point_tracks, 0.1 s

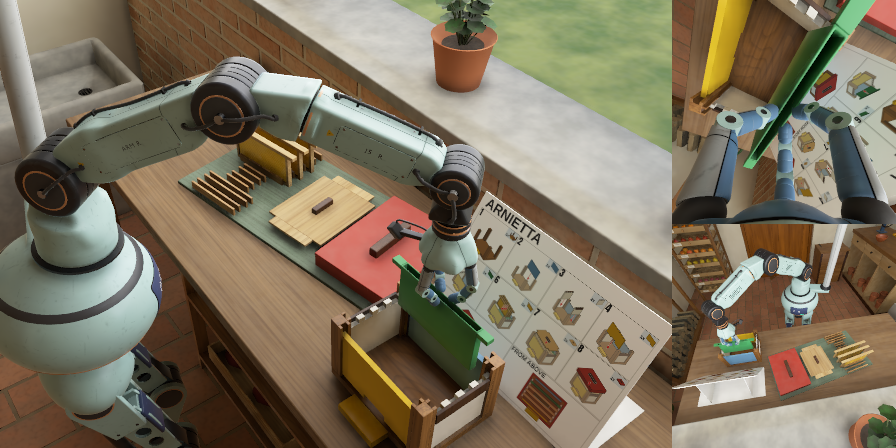R 180 118 1205, 1 74 67, 81 -40 43, 19, tips 0 -16 147, 15 10 147, -15 10 147. Base. Camera 1131, 0 -75 -66
0: (448.0, 241.6, 1.124)
1: (432.8, 298.0, 1.197)
2: (449.8, 288.0, 1.213)
3: (0.000, -0.016, 0.147)
4: (0.015, 0.010, 0.147)
5: (-0.015, 0.010, 0.147)
base: (0.000, 0.000, 0.000)

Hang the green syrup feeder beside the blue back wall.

0: (446.4, 256.2, 1.144)
1: (434.5, 308.7, 1.219)
2: (445.0, 302.5, 1.230)
3: (0.000, 0.003, 0.136)
4: (0.006, -0.002, 0.141)
5: (-0.006, -0.002, 0.140)
